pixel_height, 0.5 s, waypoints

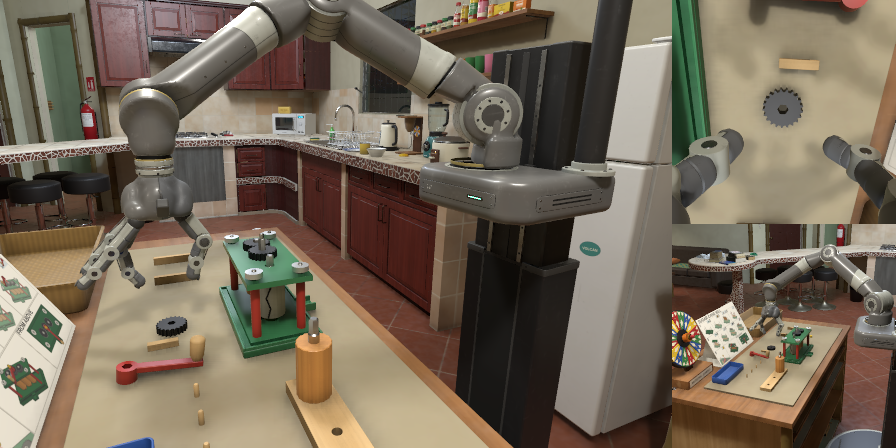R -304 285 711, -1 100 0, -92 -1 -40, 68, tips 0 -47 176, 30 123 158, 0 44 178, -30 124 157. Base. Camera 412, 0 26 96, 100 0 0

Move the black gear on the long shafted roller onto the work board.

R197220217500501500499t500500500i500502497m500500500r500500500 B500500501
